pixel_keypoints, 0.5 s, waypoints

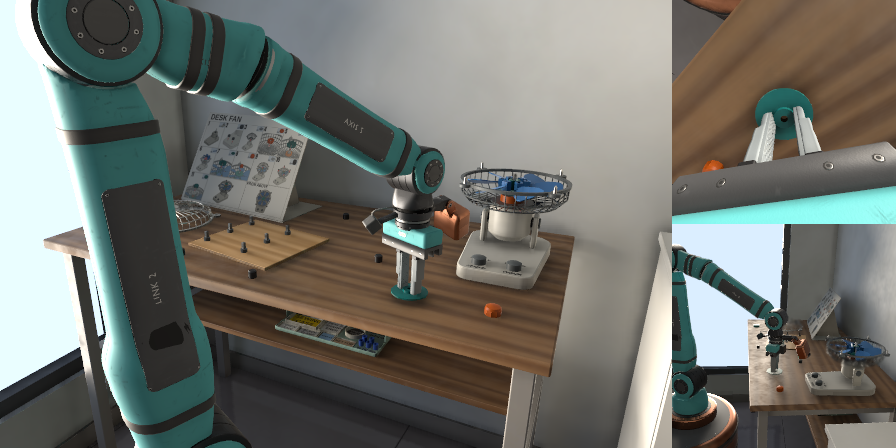R 140 115 958, 0 95 31, -60 -25 76, 24. Base. Camera 441, 0 -95 -32

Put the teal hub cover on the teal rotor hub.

R587360454587462465579458447 B500500500
